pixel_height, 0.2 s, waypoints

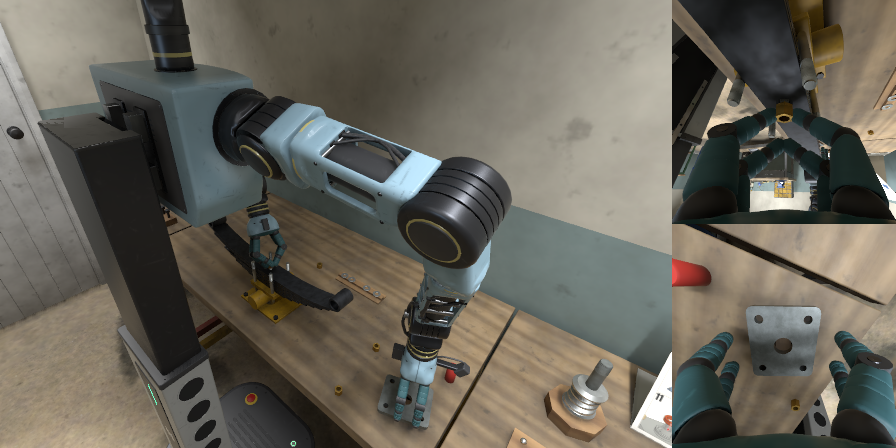R 174 679 433, -1 100 0, -34 0 -94, 106, tips 18 -61 131, 19 61 131, -19 61 131, -19 -61 131. L -166 592 750, 26 84 -47, 87 0 49, 11, tips 18 14 130, 19 -13 130, -19 -5 127, -19 5 128. Base. Camera 740, 1 52 85, 100 -2 0

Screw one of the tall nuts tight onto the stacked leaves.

R411390061500501500501t500500500i500500500m500500500r500500500 L271262148500499500498t500502500i500498500m500498500r500502500 B501500500
